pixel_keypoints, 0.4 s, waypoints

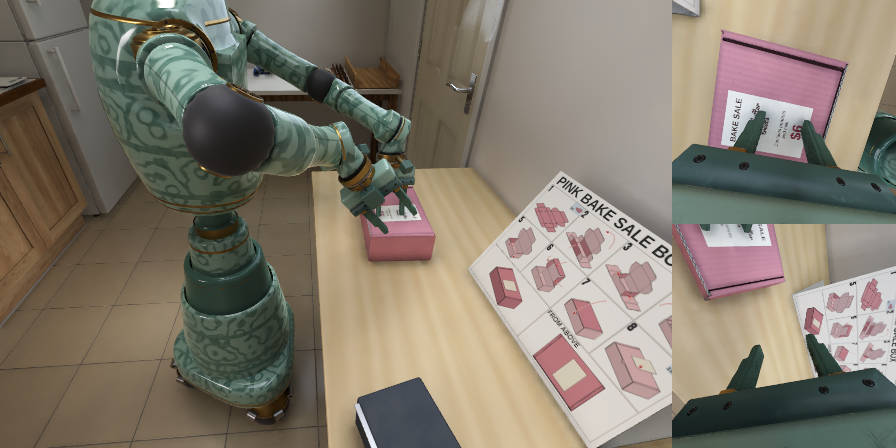R 126 -12 742, 64 61 48, 77 -54 -33, 60. L 142 -35 946, 3 93 35, -100 4 -4, 51. Base. Camera 603, 1 -82 -57

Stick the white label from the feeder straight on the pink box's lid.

R526432502545505501577474502 L554382480537453481568451484 B500500500
